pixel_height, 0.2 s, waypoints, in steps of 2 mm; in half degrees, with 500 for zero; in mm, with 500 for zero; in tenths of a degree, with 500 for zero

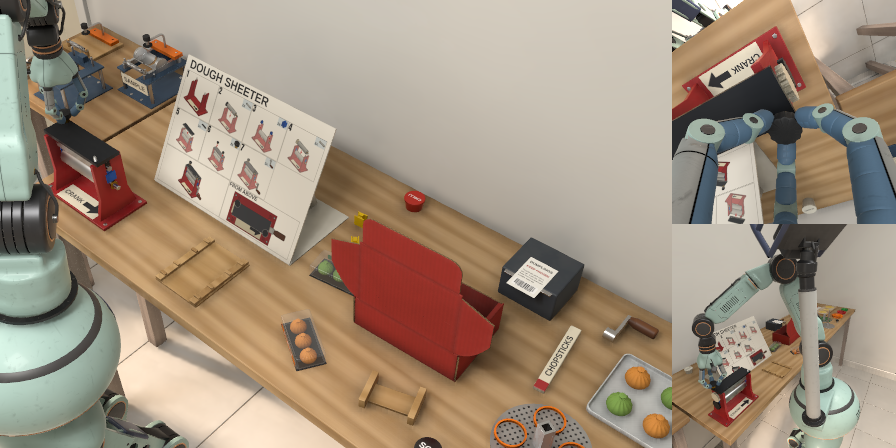R -591 1045 1463, -1 100 -1, 15 1 99, 22, tips 0 -19 146, 19 8 146, -14 11 146. Base. Camera 2076, 0 69 73, 100 0 0

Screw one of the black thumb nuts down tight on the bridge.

R063111516500531500485t500521488i473489484m521481484 B500500500
